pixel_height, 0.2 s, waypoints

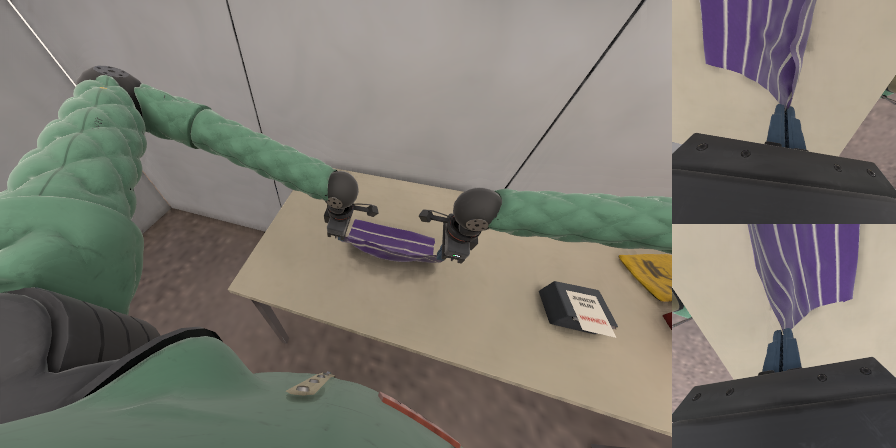R 295 533 345, 4 99 12, 29 -12 95, 2. L 16 555 431, 4 99 11, -29 12 -95, 2. Base. Head 17 49. Camera 711, 0 76 65, 100 0 0

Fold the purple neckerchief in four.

R439262165492500502501 L339243142493500502501 B500500500 E499500
